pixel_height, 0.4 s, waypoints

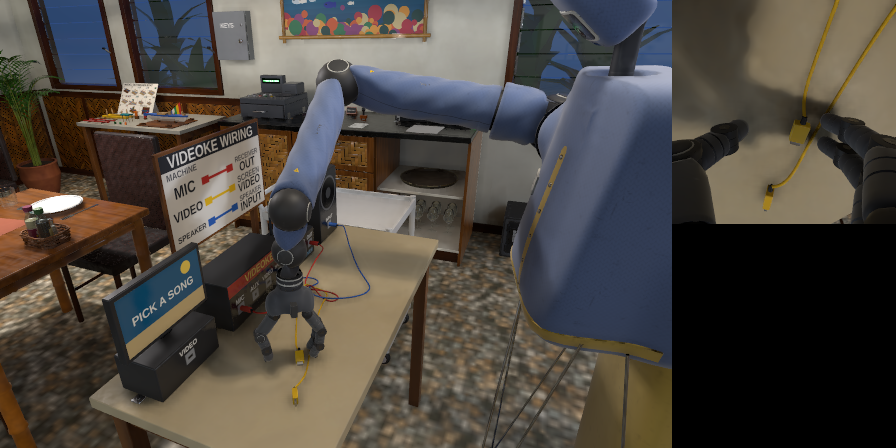R -129 715 850, -6 100 -4, 95 6 30, 84, tips 0 -54 177, 15 53 178, -15 53 178. Base. Camera 747, -1 42 91, 100 3 0

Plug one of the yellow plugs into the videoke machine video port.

R296346033500504493499t500499500i500500500m500500500 B500500500
